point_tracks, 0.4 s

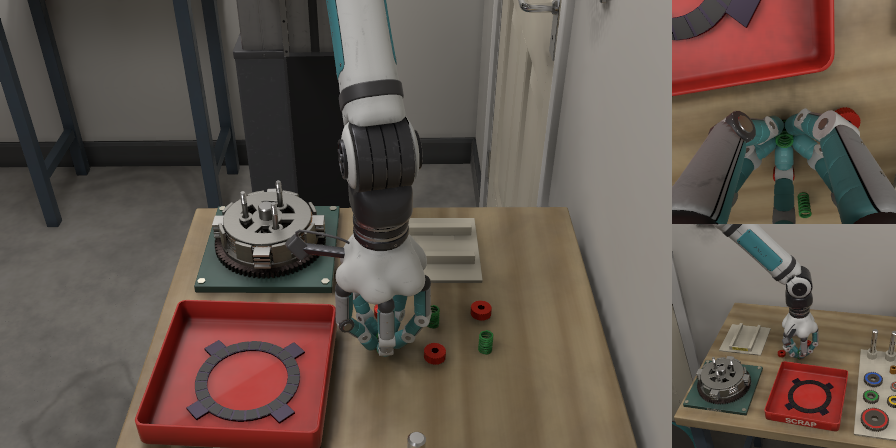R 56 132 969, 5 81 59, 93 -25 26, 15, tips 0 -15 147, 15 -5 147, 10 13 147, -9 13 147, -15 -4 147. Base. Camera 1562, -5 -80 -59
0: (380.5, 255.1, 0.898)
1: (368.4, 338.0, 0.965)
2: (395.3, 329.7, 0.974)
3: (0.000, -0.015, 0.147)
4: (0.015, -0.005, 0.147)
5: (0.010, 0.013, 0.147)
6: (-0.009, 0.013, 0.147)
7: (-0.015, -0.004, 0.147)
base: (0.000, 0.000, 0.000)

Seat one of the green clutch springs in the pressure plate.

0: (380.5, 249.5, 0.893)
1: (374.2, 331.5, 0.961)
2: (389.7, 326.7, 0.966)
3: (0.000, -0.005, 0.142)
4: (0.002, -0.001, 0.139)
5: (0.001, 0.002, 0.140)
6: (-0.001, 0.001, 0.140)
7: (-0.002, 0.000, 0.140)
